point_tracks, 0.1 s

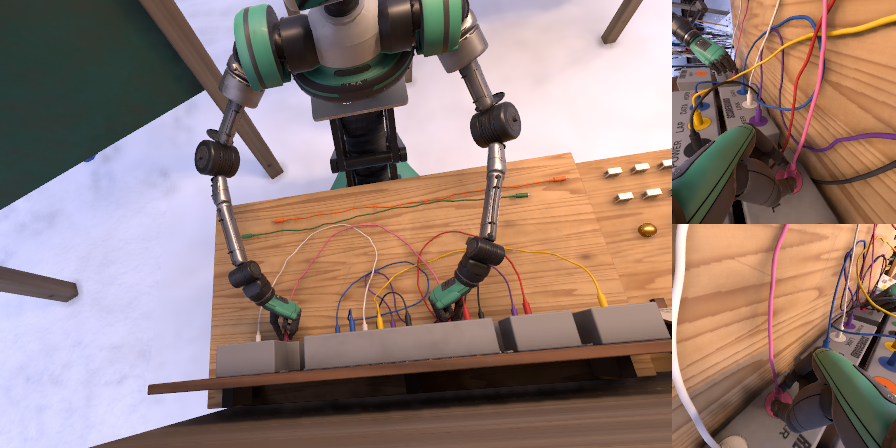R -137 307 968, -3 97 24, 96 -3 26, 1, tips 17 36 124, 17 59 126, 6 45 63, -10 43 56, -22 42 51. L 292 246 905, 26 90 36, 94 -16 -30, 1, tips 15 -35 125, 16 -58 126, 7 -45 62, -10 -43 55, -22 -42 50. Base. Camera 1021, -18 -35 -92
0: (284.9, 294.7, 0.939)
1: (281.1, 335.3, 0.965)
2: (288.8, 334.4, 0.971)
3: (0.017, 0.036, 0.124)
4: (0.017, 0.059, 0.126)
5: (0.006, 0.045, 0.063)
6: (-0.010, 0.043, 0.056)
7: (-0.022, 0.042, 0.051)
10: (441.2, 279.6, 0.862)
11: (452.8, 318.4, 0.902)
12: (444.1, 319.0, 0.908)
13: (0.015, -0.035, 0.125)
14: (0.016, -0.058, 0.126)
15: (0.007, -0.045, 0.062)
16: (-0.010, -0.043, 0.055)
17: (-0.022, -0.042, 0.050)
base: (0.000, 0.000, 0.000)

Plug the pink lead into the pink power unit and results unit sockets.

0: (285.2, 295.2, 0.939)
1: (281.4, 335.7, 0.965)
2: (289.0, 334.8, 0.971)
3: (0.017, 0.034, 0.124)
4: (0.016, 0.059, 0.126)
6: (-0.010, 0.043, 0.055)
10: (441.0, 280.3, 0.862)
11: (453.3, 319.0, 0.901)
12: (443.5, 319.7, 0.909)
13: (0.015, -0.030, 0.124)
14: (0.015, -0.064, 0.125)
15: (0.006, -0.044, 0.070)
16: (-0.010, -0.041, 0.061)
17: (-0.021, -0.040, 0.057)
